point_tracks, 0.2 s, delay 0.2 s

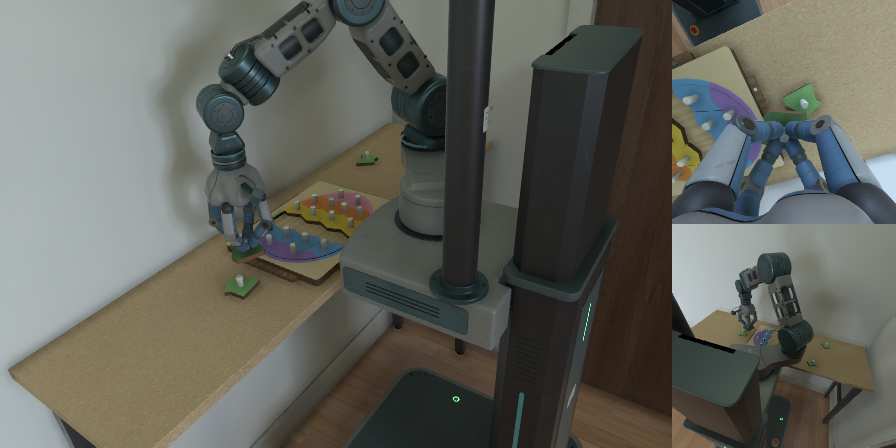R -175 29 1067, 7 85 52, -98 -4 20, 9, tips 0 -14 157, 15 0 157, 0 14 157, -13 0 157. Base. Camera 1454, -8 -85 -52
0: (233.0, 182.6, 1.005)
1: (250.7, 238.6, 1.064)
2: (236.3, 237.9, 1.070)
3: (0.000, -0.014, 0.157)
4: (0.015, 0.000, 0.157)
5: (0.000, 0.014, 0.157)
6: (-0.013, 0.000, 0.157)
base: (0.000, 0.000, 0.000)

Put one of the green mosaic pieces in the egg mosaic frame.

0: (259.3, 155.5, 1.098)
1: (272.6, 207.3, 1.162)
2: (263.0, 208.7, 1.160)
3: (0.000, -0.009, 0.154)
4: (0.003, 0.000, 0.151)
5: (0.000, 0.004, 0.151)
6: (-0.002, 0.000, 0.151)
